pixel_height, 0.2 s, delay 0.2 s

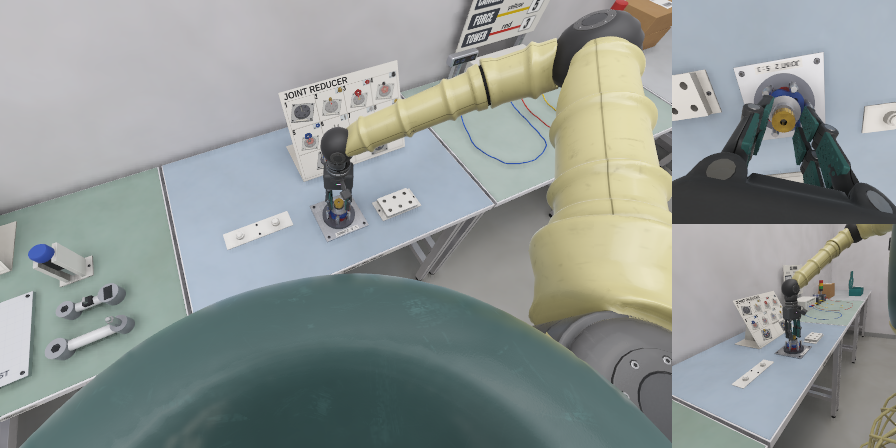R 8 758 530, 1 100 0, -100 1 2, 38. Base. Head -12 60. Camera 850, 0 86 51, 100 0 0

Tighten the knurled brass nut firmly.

R338200092499403500500 B500500500
